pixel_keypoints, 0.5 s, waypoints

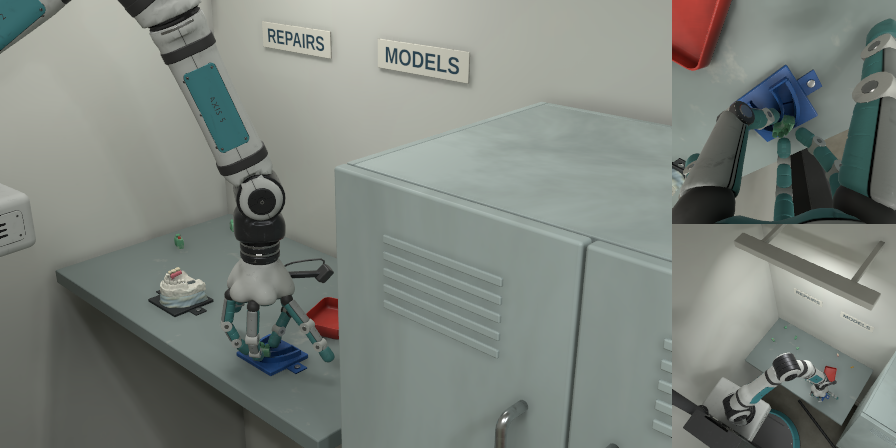R -116 189 1316, -1 93 36, -71 24 -66, 30, tips 0 -23 146, 111 -36 131, 14 19 146, -14 19 147, -111 -36 131. Base. Camera 695, -2 -93 -37

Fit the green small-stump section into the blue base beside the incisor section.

R423560495439656497411673494t500500500i502500498m501500500r500500500l498500498
